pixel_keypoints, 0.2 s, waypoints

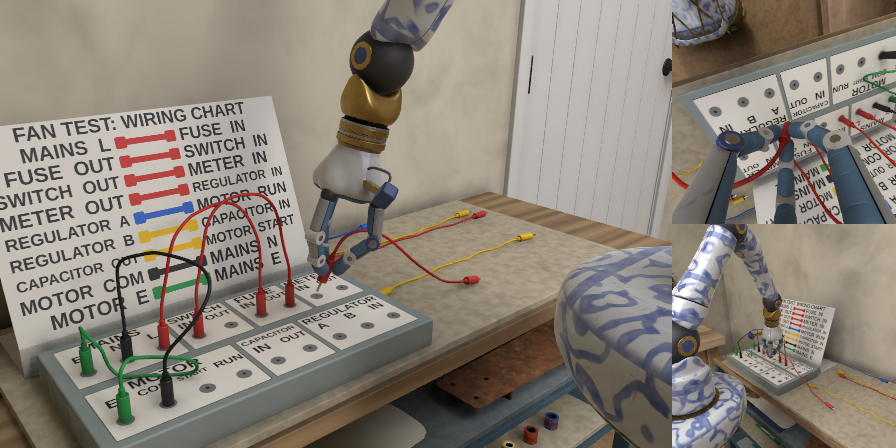R -8 48 818, -24 94 25, -96 -26 5, 8, tips 0 -11 145, 13 6 146, -7 7 144. Base. Camera 461, 0 -94 -34

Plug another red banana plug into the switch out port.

R460429437464568469448565467t499514493i483490490m514490490 B500500500
